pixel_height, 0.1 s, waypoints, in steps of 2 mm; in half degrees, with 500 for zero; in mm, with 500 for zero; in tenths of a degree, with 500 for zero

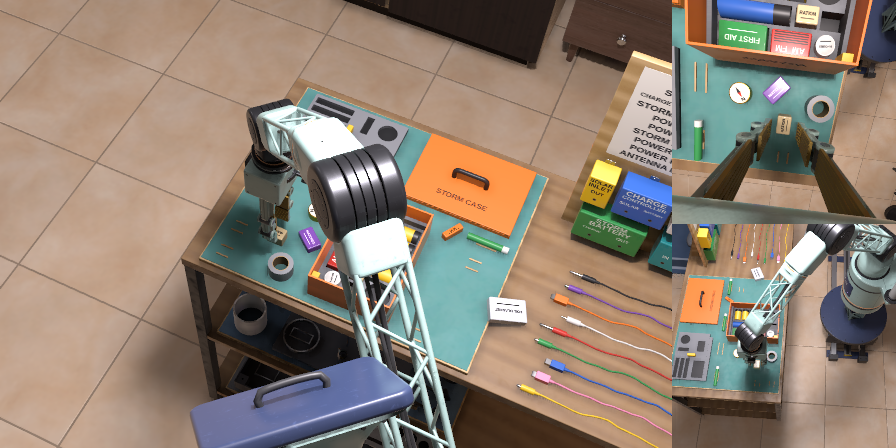R -67 1728 1122, 0 100 0, -42 0 -91, 50. Base. Camera 2612, 3 84 54, 100 -4 0

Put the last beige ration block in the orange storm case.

R276224435 B500500500
